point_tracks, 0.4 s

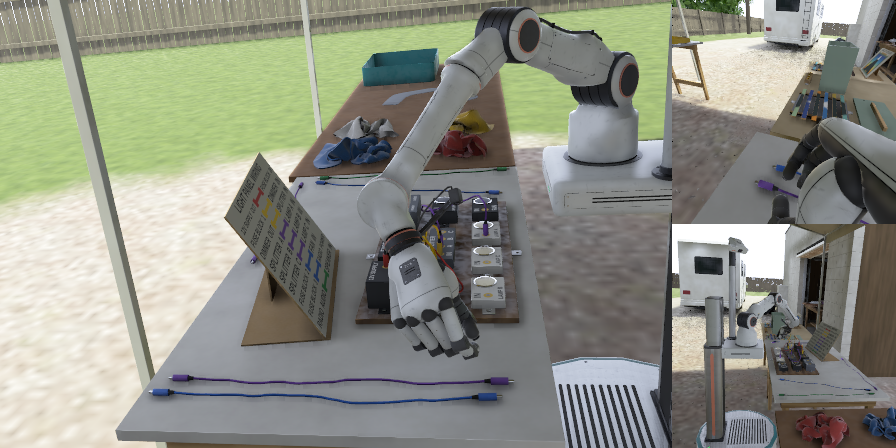R 228 201 1169, 59 78 21, -18 38 -91, 11, tips 24 44 155, 25 90 157, 9 62 105, -14 57 94, -30 56 84. Base. Camera 687, -11 -93 -36
0: (433.3, 290.1, 1.144)
1: (474.2, 341.0, 1.183)
2: (474.2, 351.0, 1.155)
3: (0.024, 0.044, 0.155)
4: (0.025, 0.090, 0.157)
5: (0.009, 0.062, 0.105)
6: (-0.014, 0.057, 0.094)
7: (-0.030, 0.056, 0.084)
base: (0.000, 0.000, 0.000)

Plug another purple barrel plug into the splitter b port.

0: (435.0, 293.1, 1.144)
1: (475.6, 344.2, 1.183)
2: (475.7, 354.3, 1.155)
3: (0.024, 0.043, 0.155)
